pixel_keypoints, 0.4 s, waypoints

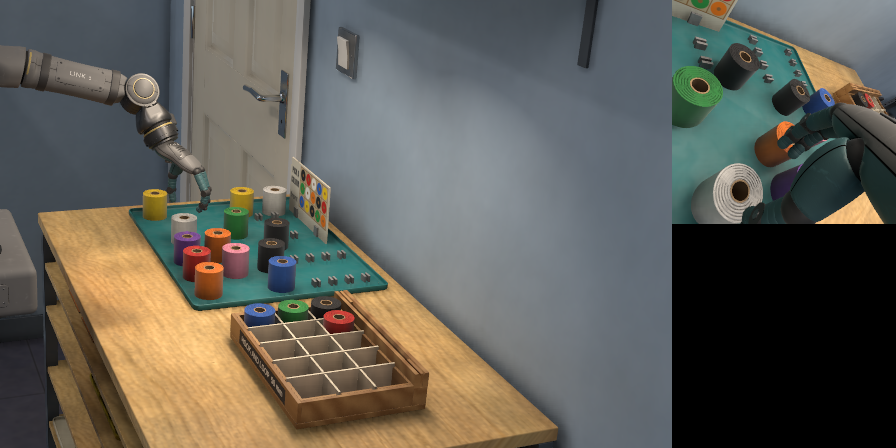R -277 -43 2091, -6 93 35, 85 23 -48, 58, tips 13 4 104, 18 74 105, 3 75 105. Base. Camera 803, 7 -93 -35

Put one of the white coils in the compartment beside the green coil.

R349379507331462508365477507t500500500i500500500m500500500
